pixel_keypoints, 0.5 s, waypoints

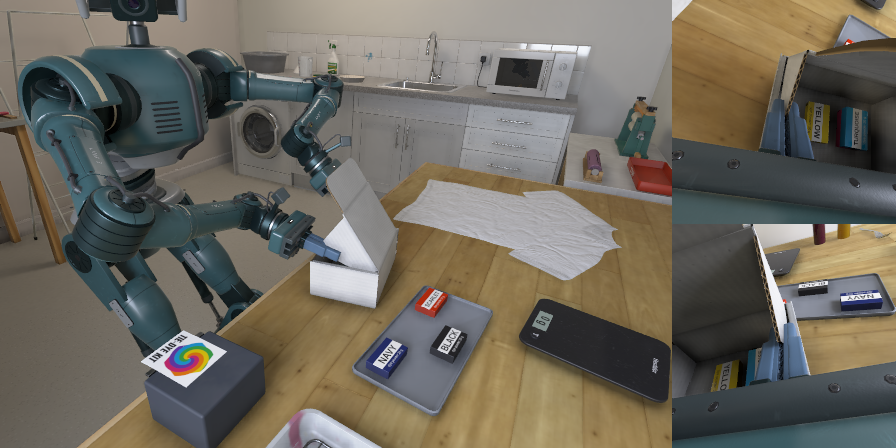R -2 58 800, 90 40 -18, -35 41 -84, 2. L 50 -41 956, 67 73 9, -30 38 -88, 2. Base. Camera 506, 3 -90 -44

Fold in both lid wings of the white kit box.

R445511505500539505495549499 L484420505517478499520472506 B500500500
